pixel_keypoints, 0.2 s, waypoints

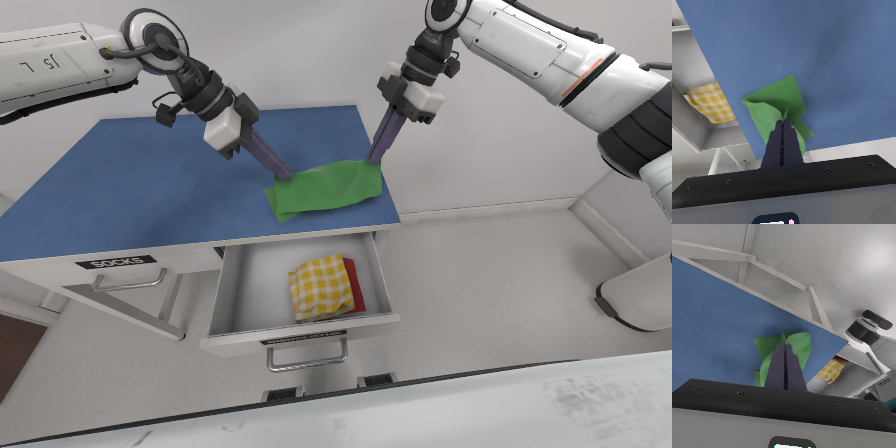R 87 -153 519, -33 62 71, 39 77 -50, 2. L -111 -111 488, 45 44 78, -18 -81 56, 2. Base. Head -7 52. Camera 1149, 0 -62 -78

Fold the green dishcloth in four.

R574311444540386463545399456 L402347451447407466448421459 B500500500
